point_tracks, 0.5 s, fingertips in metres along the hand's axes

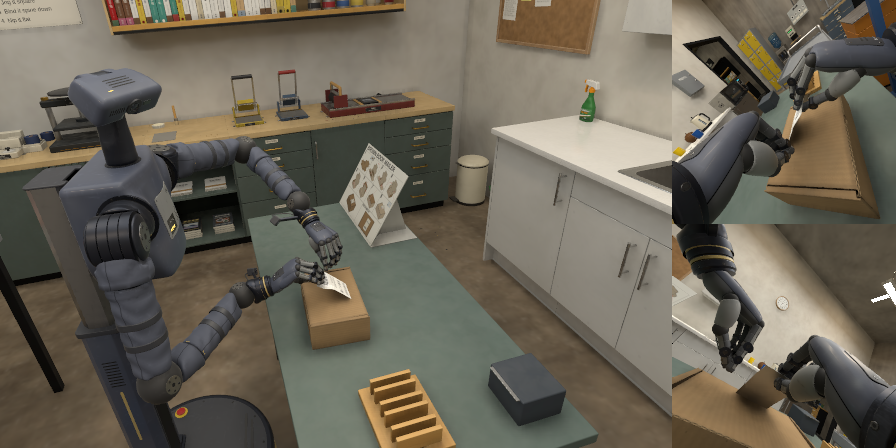R -47 148 1242, 91 24 32, 36 -86 -37, 0, tips 16 40 124, 21 51 126, 4 52 124, -13 47 121, -27 49 110. L -29 126 1330, 25 95 19, -51 -3 86, 0, tips 15 -48 121, 22 -52 126, 4 -49 124, -13 -51 122, -27 -53 109. Base. Camera 1664, -6 -88 -47
0: (278.1, 266.0, 1.203)
1: (317.2, 277.8, 1.246)
2: (319.7, 272.1, 1.239)
3 thumb: (0.016, 0.040, 0.124)
4 index: (0.021, 0.051, 0.126)
5 middle: (0.004, 0.052, 0.124)
6 ring: (-0.013, 0.047, 0.121)
7 little: (-0.027, 0.049, 0.110)
10: (315.4, 227.0, 1.308)
11: (324.0, 263.9, 1.339)
12: (327.3, 264.7, 1.322)
13 thumb: (0.015, -0.048, 0.121)
14 index: (0.022, -0.052, 0.126)
15 middle: (0.004, -0.049, 0.124)
16 ring: (-0.013, -0.051, 0.122)
17 little: (-0.027, -0.053, 0.109)
base: (0.000, 0.000, 0.000)

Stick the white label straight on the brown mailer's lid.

0: (277.7, 275.0, 1.217)
1: (316.4, 286.5, 1.260)
2: (318.8, 280.9, 1.252)
3 thumb: (0.016, 0.048, 0.121)
4 index: (0.020, 0.046, 0.124)
5 middle: (0.004, 0.050, 0.123)
7 little: (-0.027, 0.050, 0.110)
10: (327.8, 219.9, 1.308)
11: (337.0, 256.6, 1.341)
12: (340.9, 257.0, 1.325)
13 thumb: (0.017, -0.055, 0.117)
14 index: (0.020, -0.043, 0.122)
15 middle: (0.004, -0.047, 0.123)
